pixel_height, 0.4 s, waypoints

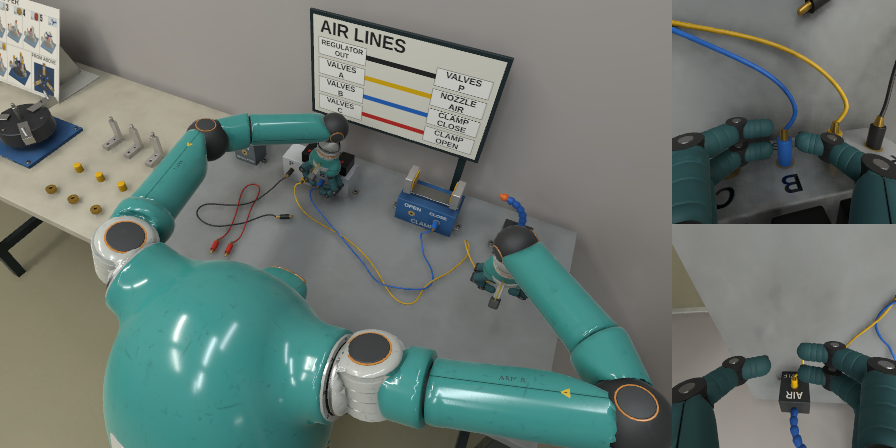R 374 822 515, 24 94 22, -87 11 48, 23, tips 0 -20 129, 12 19 131, -12 20 131. L -33 911 900, -18 98 9, -84 -20 50, 18, tips 0 19 129, 12 -17 130, -12 -17 130. Base. Camera 943, 1 76 64, 100 -2 0

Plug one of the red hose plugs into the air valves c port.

R501288121500500500499t500500500i500500500m500500500 L317186037500500500505t500502500i500498500m500498500 B500500500
